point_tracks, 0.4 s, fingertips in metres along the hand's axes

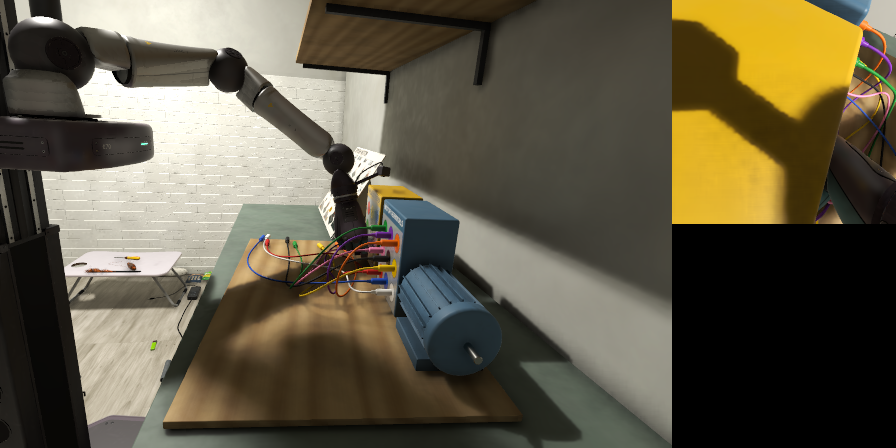R 66 71 887, 17 75 64, 8 64 -77, 0, tips 18 36 106, 19 56 108, 7 45 63, -10 43 56, -22 42 51. Base. Camera 1154, 6 -96 -26
0: (354.8, 214.9, 0.810)
1: (360.8, 248.6, 0.894)
2: (361.9, 254.1, 0.879)
3 thumb: (0.018, 0.036, 0.106)
4 index: (0.019, 0.056, 0.108)
5 middle: (0.007, 0.045, 0.063)
6 ring: (-0.010, 0.043, 0.056)
7 little: (-0.022, 0.042, 0.051)
base: (0.000, 0.000, 0.000)

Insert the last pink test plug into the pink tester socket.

0: (355.0, 214.8, 0.810)
1: (361.2, 248.4, 0.894)
2: (362.3, 254.0, 0.879)
3 thumb: (0.017, 0.035, 0.106)
4 index: (0.019, 0.057, 0.108)
